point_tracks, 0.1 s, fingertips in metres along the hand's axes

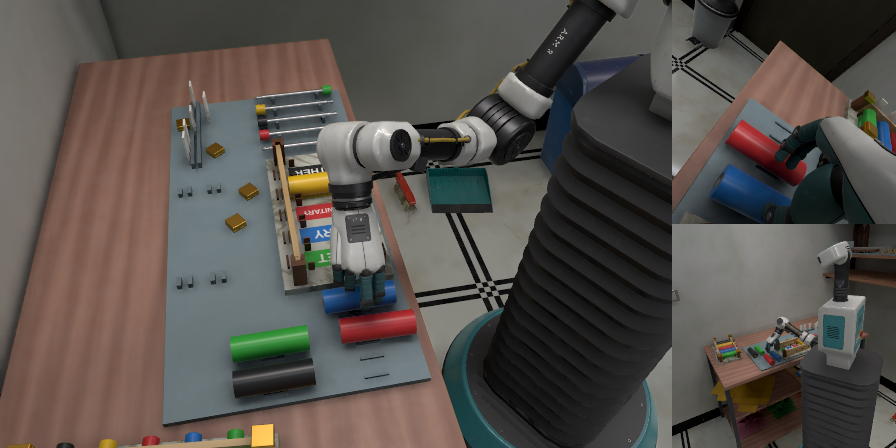R 48 95 894, 1 67 74, 14 74 -66, 43, tips 15 17 124, 24 76 125, 6 76 125, -10 40 66, -21 39 60. Base. Camera 1621, -1 -68 -73
0: (367.7, 233.2, 0.804)
1: (361.7, 267.2, 0.915)
2: (368.7, 299.6, 0.873)
3 thumb: (0.015, 0.017, 0.124)
4 index: (0.024, 0.076, 0.125)
5 middle: (0.006, 0.076, 0.125)
6 ring: (-0.010, 0.040, 0.066)
7 little: (-0.021, 0.039, 0.060)
base: (0.000, 0.000, 0.000)

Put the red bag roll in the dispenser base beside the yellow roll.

0: (377.3, 253.7, 0.781)
1: (369.7, 286.6, 0.891)
2: (377.4, 320.8, 0.848)
3 thumb: (0.015, 0.018, 0.124)
7 little: (-0.021, 0.039, 0.059)
